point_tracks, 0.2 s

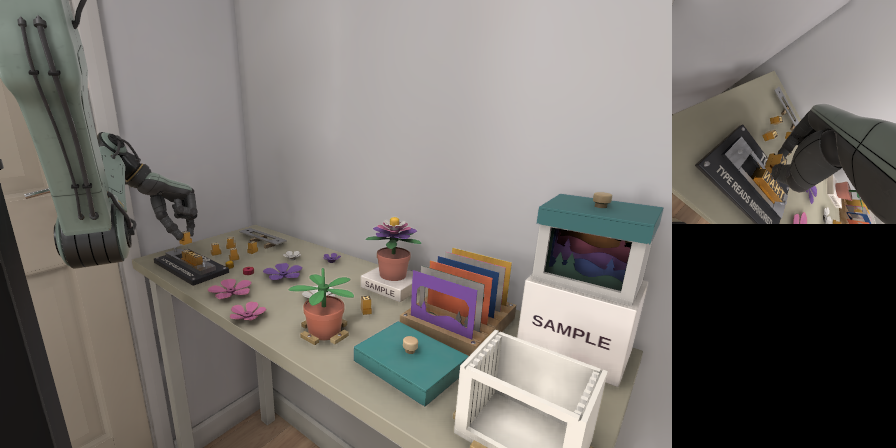R -397 20 1043, 33 94 6, 60 -26 75, 4, tips 19 39 148, 21 71 150, 8 54 75, -13 51 67. Base. Camera 419, -1 -95 -30
0: (167.0, 187.2, 1.037)
1: (179.3, 231.7, 1.034)
2: (187.4, 229.2, 1.052)
3: (0.019, 0.039, 0.148)
4: (0.021, 0.071, 0.150)
5: (0.008, 0.054, 0.075)
6: (-0.013, 0.051, 0.067)
base: (0.000, 0.000, 0.000)

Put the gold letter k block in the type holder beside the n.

0: (166.3, 189.1, 1.039)
1: (176.0, 234.0, 1.032)
2: (183.5, 232.1, 1.045)
3: (0.021, 0.055, 0.144)
4: (0.024, 0.056, 0.145)
